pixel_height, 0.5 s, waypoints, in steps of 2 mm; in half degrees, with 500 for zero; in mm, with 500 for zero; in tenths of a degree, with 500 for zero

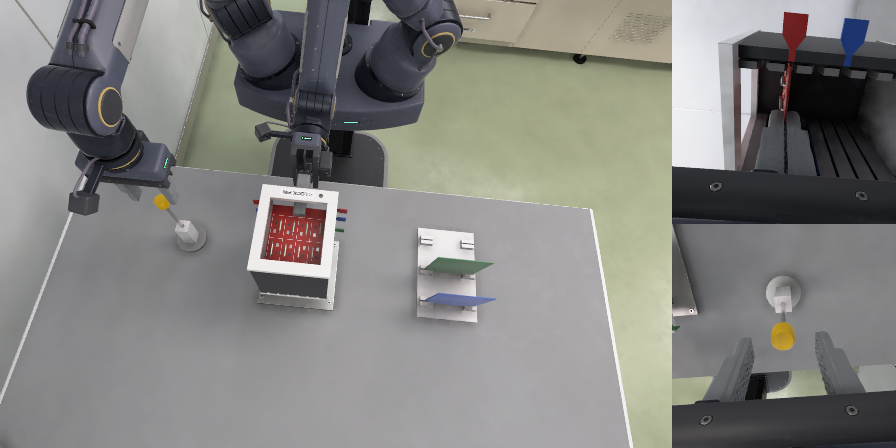R -265 592 296, 0 100 0, -100 0 9, 50. L -33 628 288, -9 0 -100, 0 100 0, 0. Base. Camera 1665, 4 92 39, 100 -4 0

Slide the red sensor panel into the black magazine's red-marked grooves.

R152193536500500501500 L299210518500500501515 B501500500
